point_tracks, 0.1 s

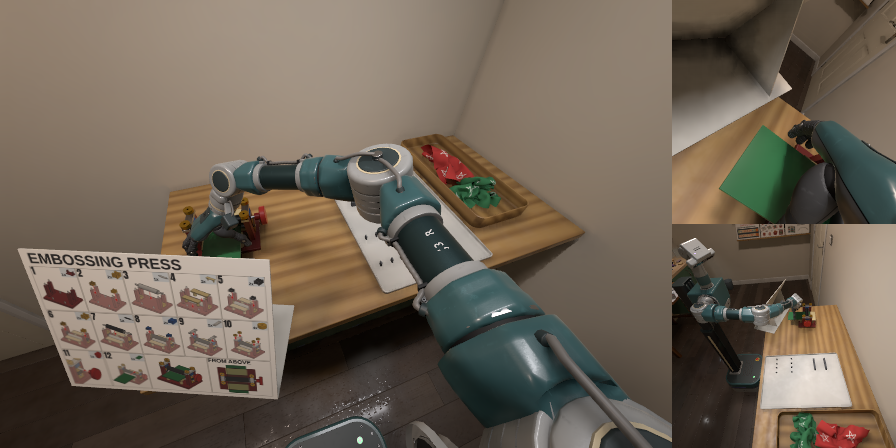R -298 70 642, 8 66 74, -96 26 -14, 96, tips 16 -21 118, 21 115 119, 4 116 120, -13 116 116, -28 113 96. Base. Head -17 47. Camera 1393, 0 -67 -74
0: (198.4, 218.6, 0.553)
1: (243.2, 243.8, 0.650)
2: (197.9, 256.0, 0.634)
3: (0.016, -0.021, 0.118)
4: (0.021, 0.115, 0.119)
5: (0.004, 0.116, 0.120)
6: (-0.013, 0.116, 0.116)
7: (-0.028, 0.113, 0.096)
base: (0.000, 0.000, 0.000)
head: (-0.295, 0.828)

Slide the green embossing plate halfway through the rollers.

0: (197.6, 217.8, 0.550)
1: (242.7, 243.3, 0.647)
2: (197.1, 255.6, 0.631)
4: (0.021, 0.115, 0.118)
6: (-0.013, 0.117, 0.116)
7: (-0.028, 0.114, 0.095)
